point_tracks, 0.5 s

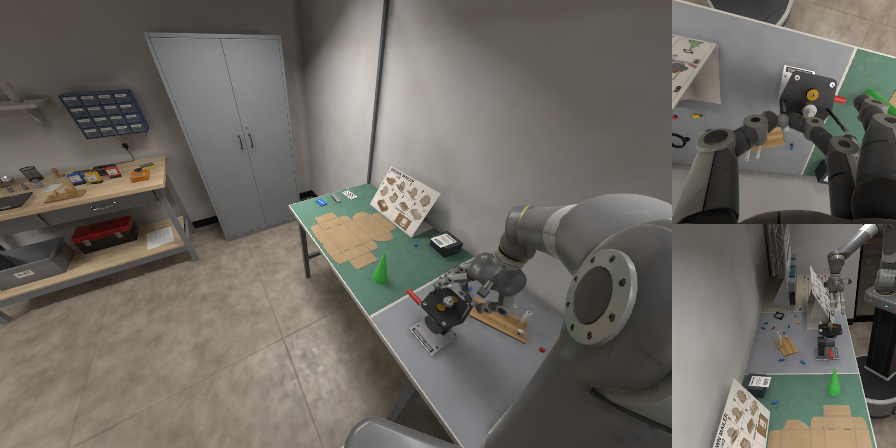R 389 217 629, -2 76 65, -62 -52 59, 12, tips 0 -20 175, 30 94 177, 0 15 177, -30 94 177. Base. Camera 903, 0 -79 -62
0: (494.4, 274.3, 0.551)
1: (479.4, 304.6, 0.620)
2: (468.4, 296.4, 0.639)
3: (0.000, -0.020, 0.175)
4: (0.030, 0.094, 0.177)
5: (0.000, 0.015, 0.177)
6: (-0.030, 0.094, 0.177)
base: (0.000, 0.000, 0.000)

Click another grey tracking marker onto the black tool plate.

0: (465.0, 289.5, 0.600)
1: (452.2, 314.8, 0.672)
2: (446.0, 309.9, 0.683)
3: (0.000, 0.003, 0.165)
5: (0.000, -0.017, 0.160)
